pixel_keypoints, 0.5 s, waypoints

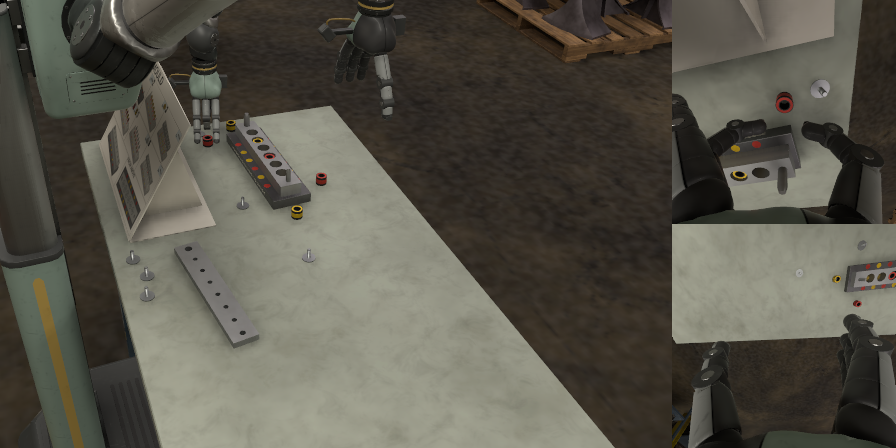R 56 -234 1294, -6 80 60, -41 -57 71, 126, tips 0 -75 145, 23 74 147, 0 74 147, -23 74 147. L -328 -258 1875, -6 80 60, -13 -60 79, 37, tips 0 28 129, 23 -103 129, 0 -26 130, -23 -102 129. Base. Camera 1008, 6 -80 -60

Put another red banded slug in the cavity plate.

R536204500 L368289506372344507370362504t500500500i500500500m500500500r500501500 B500500500
